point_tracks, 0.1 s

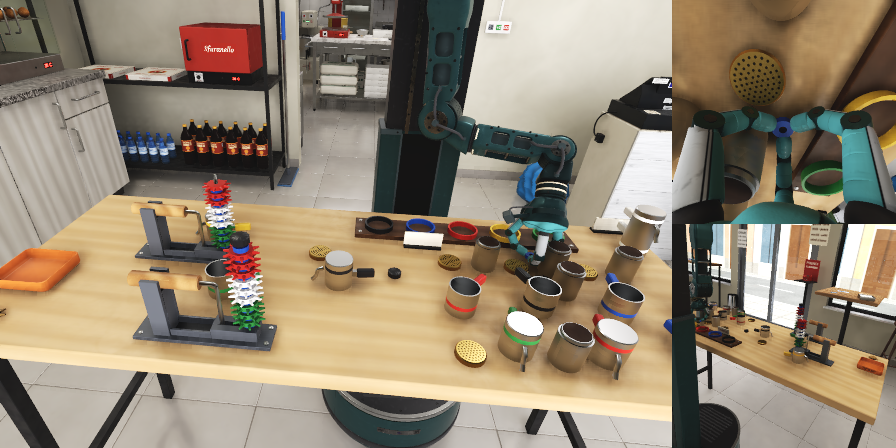R 452 80 903, -3 86 51, 30 -48 82, 18, tips 0 -18 136, 15 9 136, -14 8 136. Base. Camera 521, 3 -86 -51
0: (544.5, 212.3, 0.842)
1: (529.7, 262.0, 0.887)
2: (527.9, 252.9, 0.919)
3: (0.000, -0.018, 0.136)
4: (0.015, 0.009, 0.136)
5: (-0.014, 0.008, 0.136)
base: (0.000, 0.000, 0.000)

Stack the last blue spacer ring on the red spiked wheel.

0: (544.6, 198.1, 0.821)
1: (529.1, 247.9, 0.872)
2: (528.1, 242.5, 0.891)
3: (0.000, -0.015, 0.133)
4: (0.010, 0.005, 0.132)
5: (-0.009, 0.004, 0.133)
